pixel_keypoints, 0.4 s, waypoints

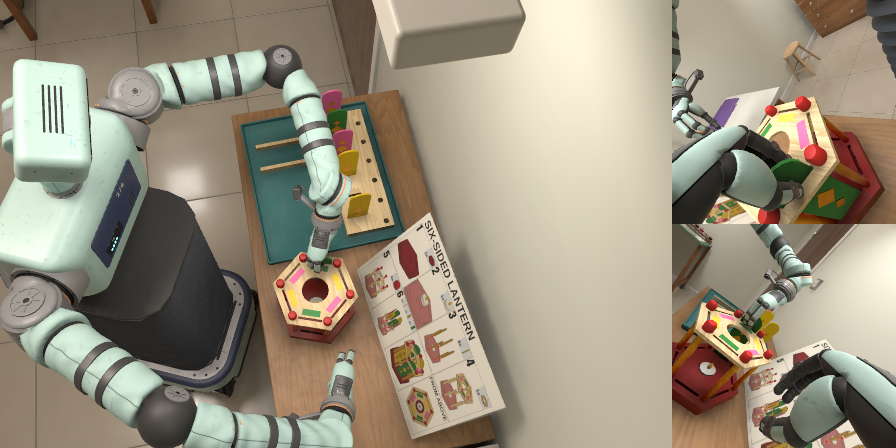R 11 297 1221, 3 7 100, 29 -95 6, 25, tips 13 21 104, 18 58 105, 3 59 105. L -38 82 1353, 5 40 91, 24 -89 38, 3, tips 13 -31 105, 20 -48 105, 5 -46 105. Base. Camera 1439, 2 -39 -92

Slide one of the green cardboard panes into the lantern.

R503731500501733500508697500t500500500i500500500m500500500 L478523500484543501480563499t500506499i500496500m500495500 B500500500
